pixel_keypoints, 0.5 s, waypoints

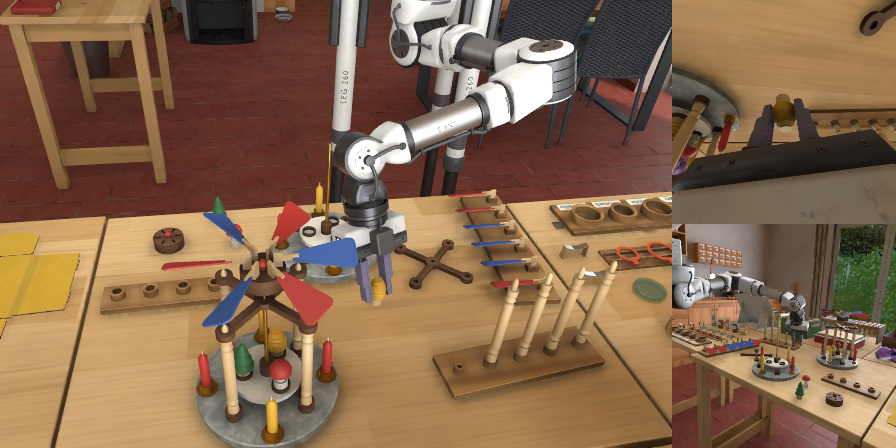R 66 107 902, 13 94 33, 85 -28 45, 29. Base. Camera 703, 5 -80 -59

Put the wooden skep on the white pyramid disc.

R531330575521436576544432562
